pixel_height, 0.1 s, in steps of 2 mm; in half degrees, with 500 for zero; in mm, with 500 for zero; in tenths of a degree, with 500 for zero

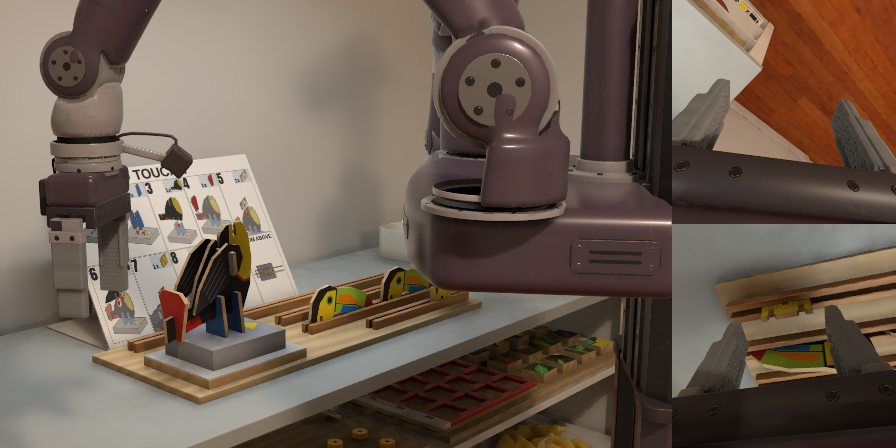R 190 398 1679, 0 100 0, -69 0 -72, 72. L -242 249 938, 0 100 0, -15 0 -99, 94. Base. Camera 1267, 0 19 98, 100 0 0

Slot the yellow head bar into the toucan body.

R441265433 L094290509500500500500 B500500500
